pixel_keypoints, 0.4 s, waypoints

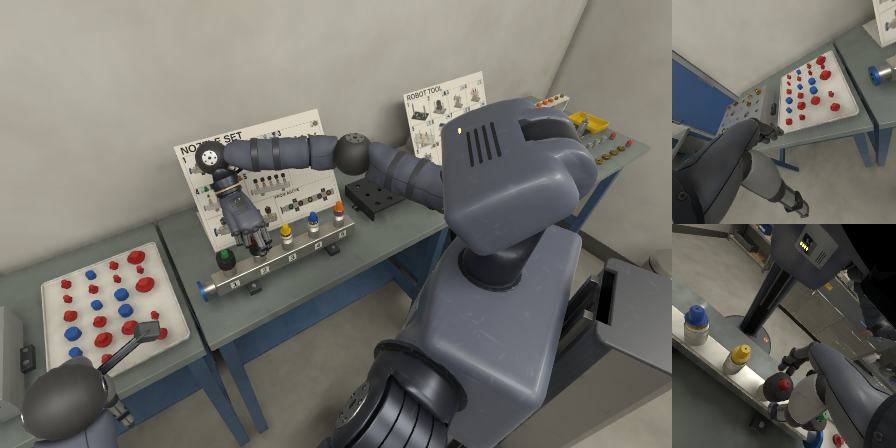R -193 44 860, -1 71 70, 64 54 -55, 48, tips 15 15 124, 24 78 126, 6 78 125, -10 40 66, -22 39 60. L -366 276 561, -1 71 70, 83 40 -40, 96, tips 15 12 123, 21 -106 124, 4 -106 125, -13 -107 122, -28 -104 102. Base. Camera 761, 1 -71 -70

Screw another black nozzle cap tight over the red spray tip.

R411471501414516497425536503t500505500i500494499m500495500r500500500l501499500 L231709501 B500500499
